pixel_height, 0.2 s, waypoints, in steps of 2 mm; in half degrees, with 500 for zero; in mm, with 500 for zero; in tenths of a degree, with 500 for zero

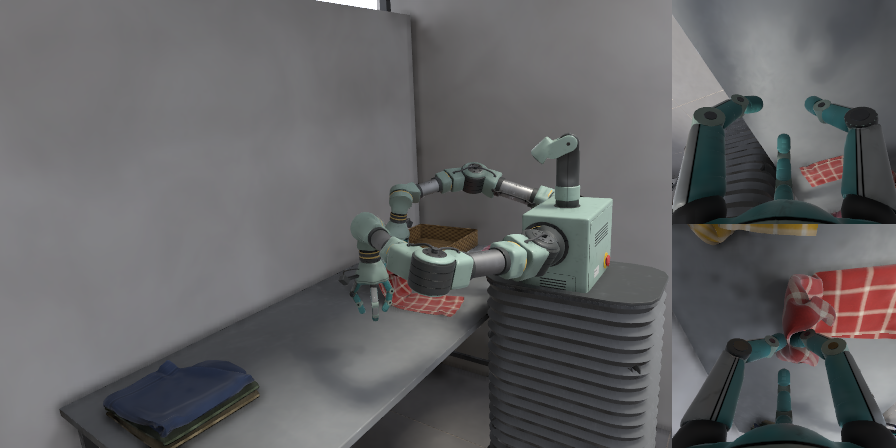R 161 559 1698, -16 98 12, 35 17 -92, 34, tips 0 -5 144, 10 9 146, -50 29 147. L 59 563 1264, 0 100 1, -88 0 48, 55, tips 0 35 147, 31 -18 146, -31 -18 146. Base. Camera 1492, -2 24 97, 100 8 0

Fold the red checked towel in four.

R395259466499498498485t500507496i488490493m500500500 L373310465500500500499t500500500i500500500m500500500 B500500500
